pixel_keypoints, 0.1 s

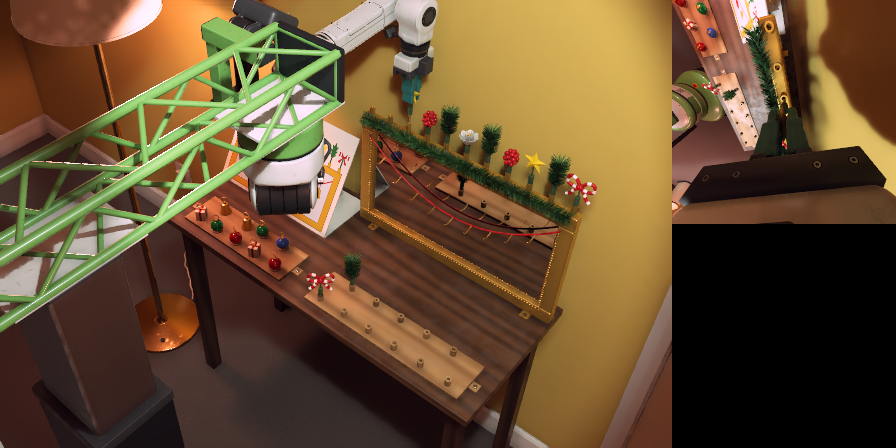R 182 -313 1903, 0 73 68, 66 -51 55, 13. Base. Camera 1545, 0 -73 -69

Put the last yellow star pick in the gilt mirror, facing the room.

R576249504569316506574311503 B500500500
